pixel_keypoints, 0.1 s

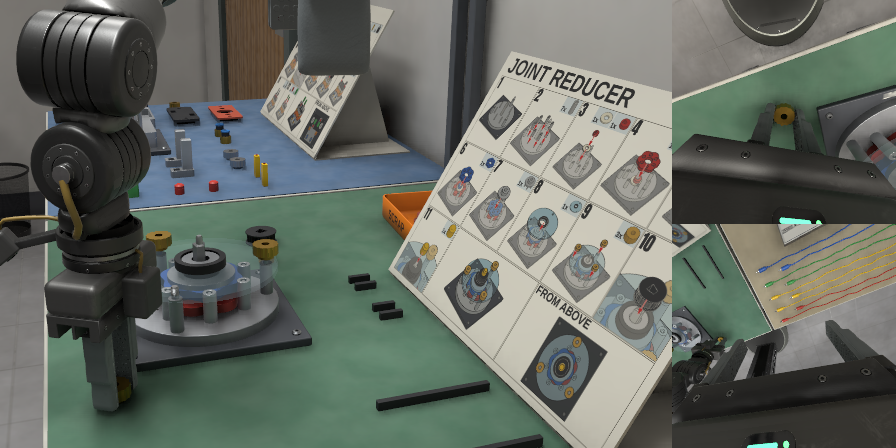R -10 -77 295, -1 94 34, 15 34 -93, 110. L -197 144 724, -1 94 34, 23 -33 92, 26. Base. Camera 398, 1 -94 -34

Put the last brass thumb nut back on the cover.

R471038500 L267545498285722482274740514 B500500500
